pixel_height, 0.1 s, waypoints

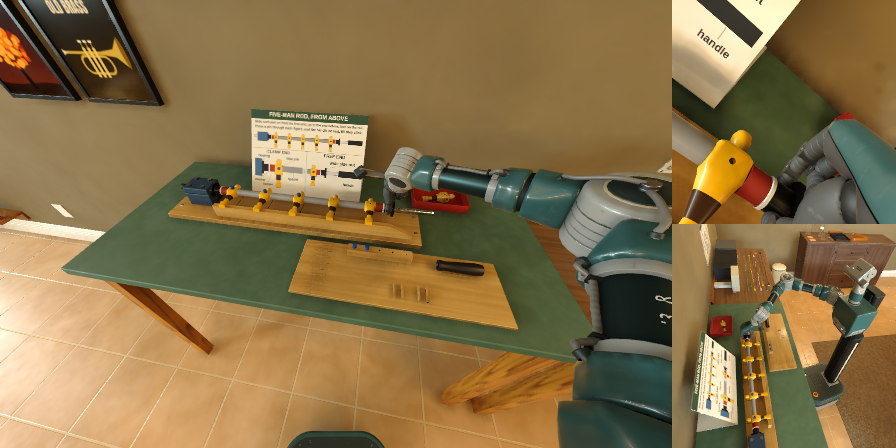R 163 455 544, 4 100 -1, 17 1 99, 11, tips 15 28 124, 15 65 125, 7 45 63, -10 42 56, -22 41 51. Base. Head 0 44. Camera 529, 0 70 72, 100 0 0

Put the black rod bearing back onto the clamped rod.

R387206074501500502489t500505499i501495499m500500500r500499501l501499501 B500500500 E499500
